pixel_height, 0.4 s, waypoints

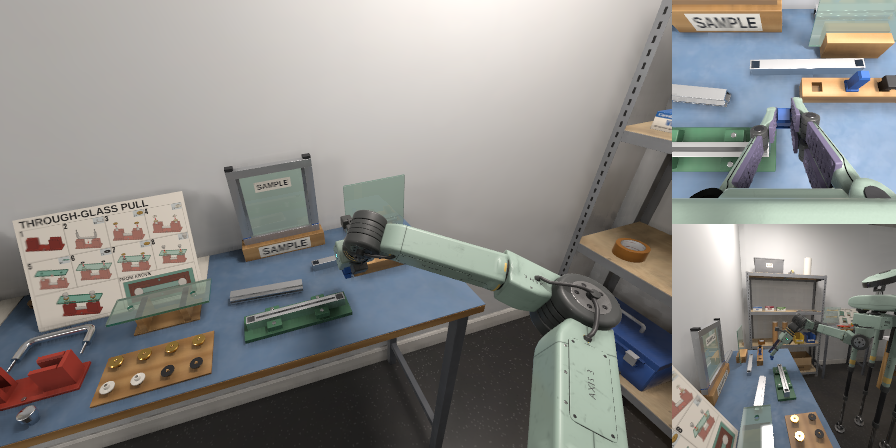R -11 512 637, -17 77 61, 96 0 27, 16. Base. Camera 616, -4 52 85, 100 8 0

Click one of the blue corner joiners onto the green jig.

R338279093499499500484
